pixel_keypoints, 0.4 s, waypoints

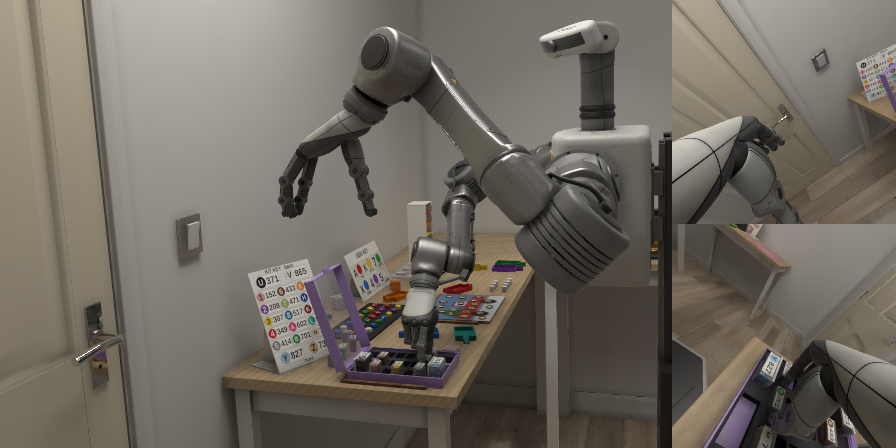R 198 291 1705, 6 98 16, -40 17 -90, 23, tips 14 23 134, 16 76 136, 7 49 68, -11 46 60. L -4 -25 1137, 6 99 16, 93 0 -38, 104, tips 9 10 133, 25 -112 135, 7 -113 135, -11 -113 131. Base. Camera 609, -6 -99 -16

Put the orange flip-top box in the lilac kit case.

R582588501587661503581672499t500500500i500502500m500499508r500497509 L491352500 B500500500
